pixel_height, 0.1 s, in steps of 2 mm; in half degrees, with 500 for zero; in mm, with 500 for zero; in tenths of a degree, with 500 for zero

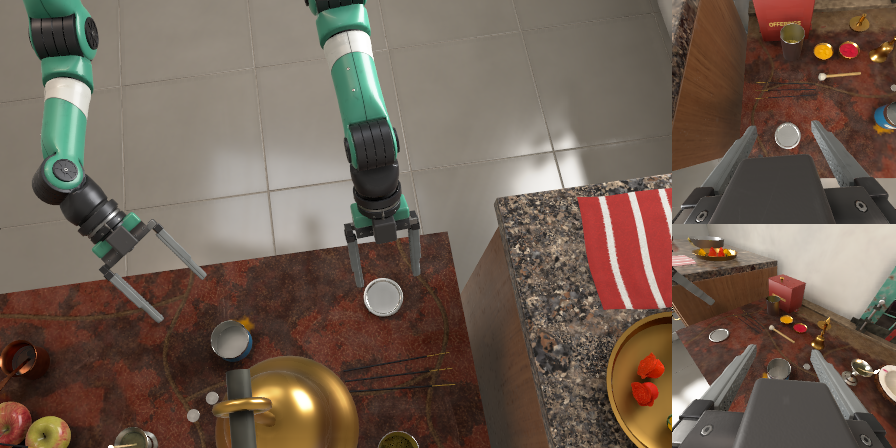R -286 1010 250, 65 46 -60, -68 0 -74, 80. L 39 1044 288, 10 85 -51, -98 0 -20, 80. Base. Camera 1954, -4 94 34, 100 4 0

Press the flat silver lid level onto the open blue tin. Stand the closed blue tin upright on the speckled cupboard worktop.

R180296460 L386276443 B500500500
